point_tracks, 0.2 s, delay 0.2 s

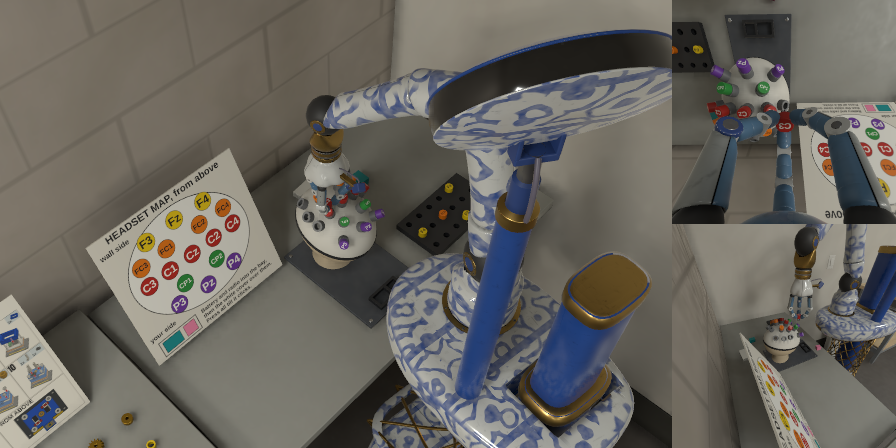R -18 -48 1654, 1 62 79, -96 21 -16, 14, tips 0 -14 146, 14 8 146, -13 7 146. Base. Camera 2331, -1 -61 -79
0: (325.7, 161.8, 1.559)
1: (334.3, 198.6, 1.657)
2: (318.7, 202.0, 1.651)
3: (0.000, -0.014, 0.146)
4: (0.014, 0.008, 0.146)
5: (-0.013, 0.007, 0.146)
base: (0.000, 0.000, 0.000)

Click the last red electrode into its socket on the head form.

0: (325.9, 161.9, 1.559)
1: (331.3, 199.3, 1.655)
2: (322.1, 201.3, 1.652)
3: (0.000, 0.005, 0.135)
4: (-0.011, -0.006, 0.129)
5: (0.011, -0.006, 0.129)
base: (0.046, 0.003, 0.000)
